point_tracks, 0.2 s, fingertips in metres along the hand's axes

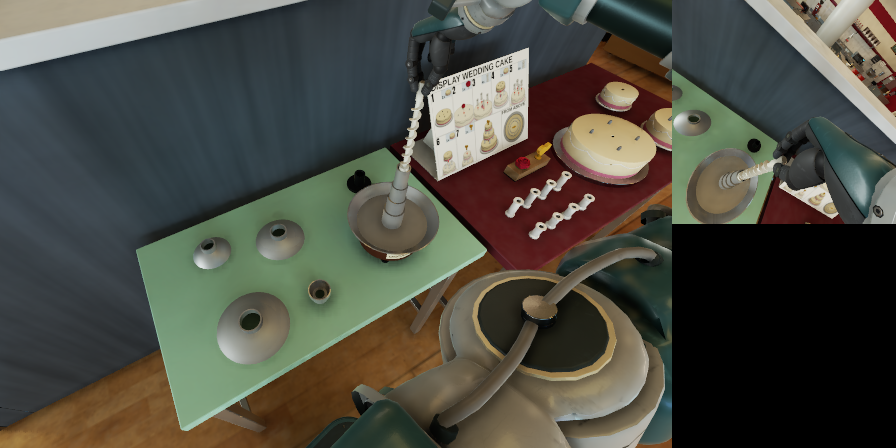R 150 -241 563, 1 59 81, -50 -70 51, 4, tips 15 36 124, 25 54 125, 7 56 125, -10 43 56, -22 42 51. Base. Head -41 54. Camera 784, 0 -59 -81
0: (438.9, 5.8, 0.466)
1: (426.0, 87.3, 0.557)
2: (417.2, 80.7, 0.569)
3 thumb: (0.015, 0.036, 0.124)
4 index: (0.025, 0.054, 0.125)
5 middle: (0.007, 0.056, 0.125)
6 ring: (-0.010, 0.043, 0.056)
7 little: (-0.022, 0.042, 0.051)
base: (0.000, 0.000, 0.000)
head: (-0.714, 0.941)

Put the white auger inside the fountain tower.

0: (438.5, 10.5, 0.470)
1: (425.1, 90.1, 0.562)
2: (417.8, 84.5, 0.573)
3 thumb: (0.016, 0.047, 0.121)
4 index: (0.022, 0.048, 0.123)
5 middle: (0.006, 0.050, 0.123)
6 ring: (-0.010, 0.043, 0.055)
